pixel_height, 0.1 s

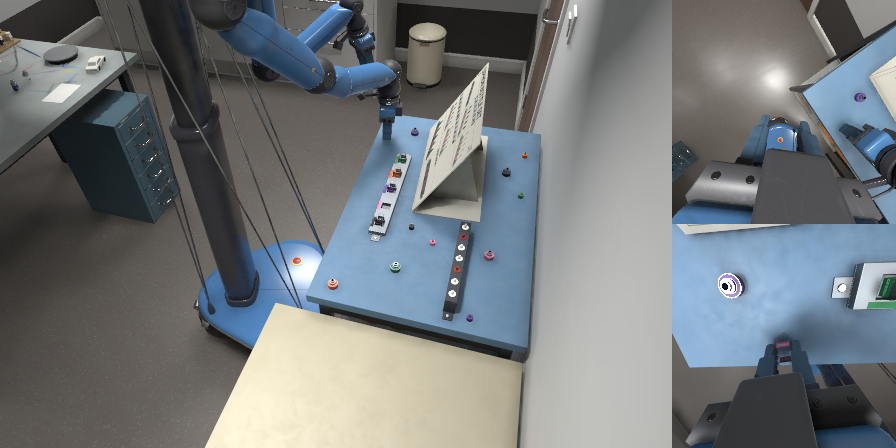R 130 988 1406, 0 100 0, -15 0 -99, 22. L 70 838 1596, 22 97 11, 44 0 -90, 40. Base. Camera 1067, -3 71 71, 100 4 0

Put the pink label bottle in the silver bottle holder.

R386130088500500500478 L366064228 B500500500
